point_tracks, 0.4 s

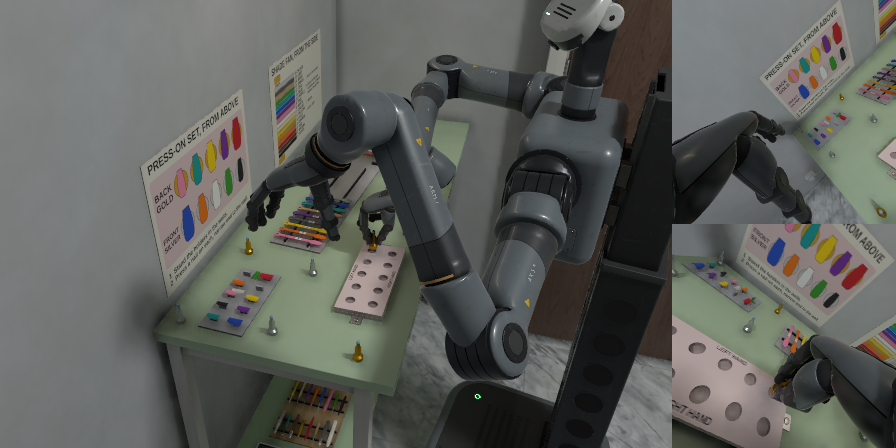R 88 32 1310, -6 83 55, -93 -25 27, 2, tips 17 38 124, 24 56 125, 6 57 125, -14 43 57. L -57 -1 881, 0 84 54, 89 24 -38, 96, tips 17 13 122, 29 -106 123, 6 -107 125, -18 -107 121. Base. Camera 790, 0 -84 -54
0: (379.1, 191.6, 1.244)
1: (378.3, 238.3, 1.307)
2: (369.0, 235.8, 1.313)
3: (0.017, 0.038, 0.124)
4: (0.024, 0.056, 0.125)
5: (0.006, 0.057, 0.125)
6: (-0.014, 0.043, 0.057)
10: (294.3, 151.4, 0.816)
11: (331.3, 231.8, 0.859)
12: (265.7, 213.6, 0.903)
13: (0.017, 0.013, 0.122)
14: (0.029, -0.106, 0.123)
15: (0.006, -0.107, 0.125)
16: (-0.018, -0.107, 0.121)
base: (0.000, 0.000, 0.000)

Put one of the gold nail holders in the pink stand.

0: (378.0, 194.5, 1.252)
1: (376.7, 240.7, 1.315)
2: (368.4, 238.4, 1.320)
3: (0.018, 0.049, 0.120)
4: (0.023, 0.050, 0.123)
5: (0.006, 0.052, 0.123)
6: (-0.013, 0.042, 0.057)
10: (294.2, 151.5, 0.816)
11: (331.2, 231.8, 0.859)
12: (265.6, 213.7, 0.903)
